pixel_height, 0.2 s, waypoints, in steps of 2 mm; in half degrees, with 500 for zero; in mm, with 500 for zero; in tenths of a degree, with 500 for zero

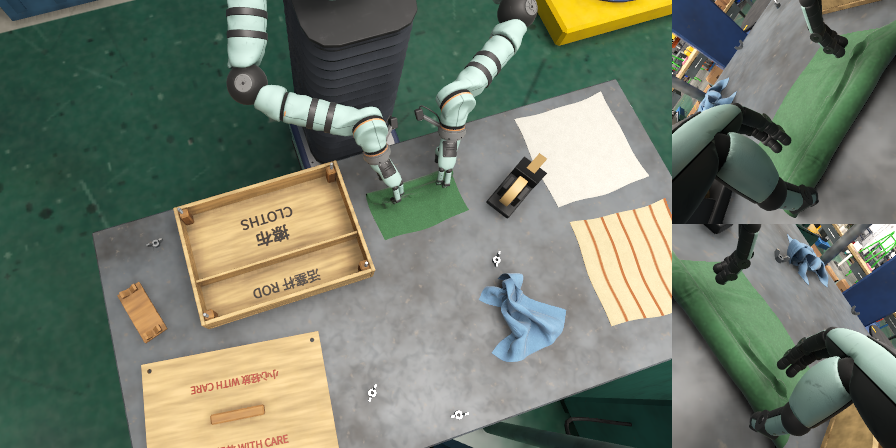R 146 1197 489, 0 100 0, 54 0 -84, 50, tips 13 8 104, 17 70 105, 3 71 105. L 277 1199 535, 0 100 1, -4 -1 100, 49, tips 13 -9 105, 18 -70 106, 4 -72 105. Base. Camera 2091, 1 95 31, 100 -1 0

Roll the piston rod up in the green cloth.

R387187444500500500487t500508500i500495500m500497500 L438170444500499500495t499496500i500500500m500500499 B500500500
